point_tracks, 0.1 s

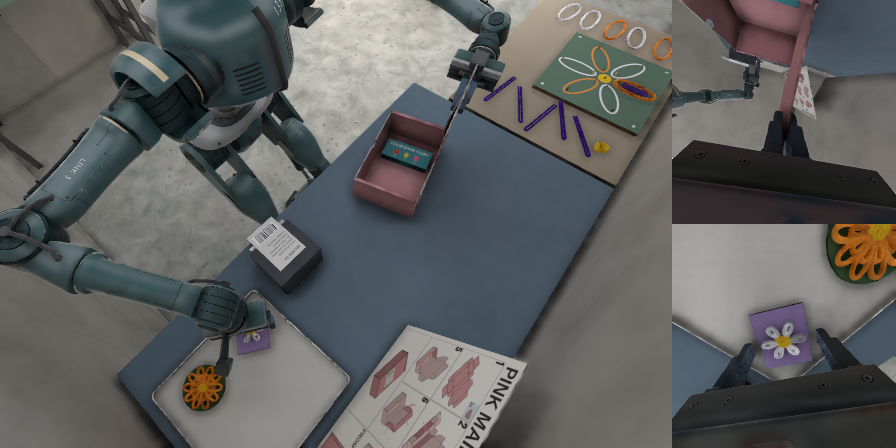R -186 225 743, 3 43 90, -98 21 -7, 86. L 276 -266 778, -45 89 -13, 88 42 -21, 6. Base. Camera 782, -4 -44 -90
0: (232.0, 317.0, 0.635)
1: (272.9, 321.9, 0.746)
2: (224.0, 333.2, 0.739)
10: (478.6, 60.8, 0.793)
11: (463.2, 106.8, 0.775)
12: (451.9, 102.8, 0.780)
base: (0.000, 0.000, 0.000)

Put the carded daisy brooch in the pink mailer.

0: (232.6, 317.3, 0.638)
1: (273.3, 322.2, 0.749)
2: (224.7, 333.4, 0.742)
10: (478.3, 61.3, 0.794)
11: (462.7, 107.4, 0.777)
12: (451.9, 103.5, 0.782)
